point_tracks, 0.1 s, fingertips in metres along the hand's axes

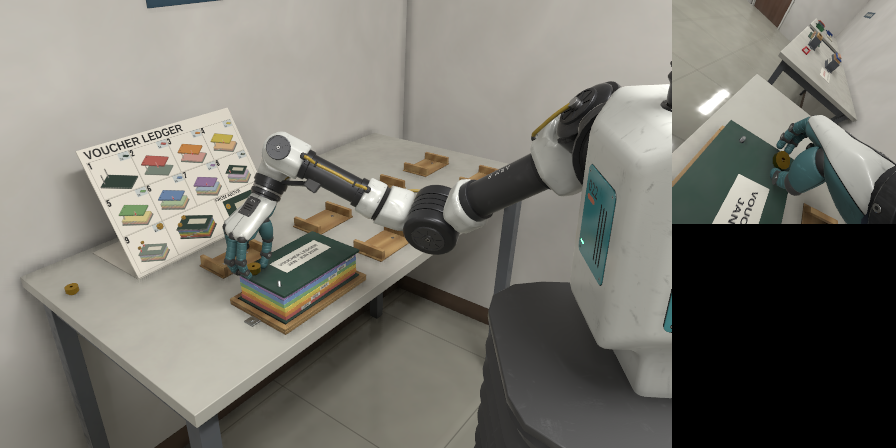R -158 83 1081, 2 89 45, -67 35 -65, 30, tips 16 24 124, 24 69 125, 6 69 125, -10 40 65, -22 39 59. Base. Camera 651, -2 -89 -45
0: (247.7, 209.8, 1.027)
1: (262.9, 260.7, 1.098)
2: (243.2, 270.8, 1.065)
3 thumb: (0.016, 0.024, 0.124)
4 index: (0.024, 0.069, 0.125)
5 middle: (0.006, 0.069, 0.125)
6 ring: (-0.010, 0.040, 0.065)
7 little: (-0.022, 0.039, 0.059)
base: (0.000, 0.000, 0.000)

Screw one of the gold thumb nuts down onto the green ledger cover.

0: (247.4, 209.9, 1.027)
1: (262.0, 261.1, 1.096)
2: (243.6, 270.5, 1.066)
3 thumb: (0.015, 0.028, 0.124)
4 index: (0.024, 0.066, 0.125)
5 middle: (0.006, 0.065, 0.125)
7 little: (-0.021, 0.039, 0.059)
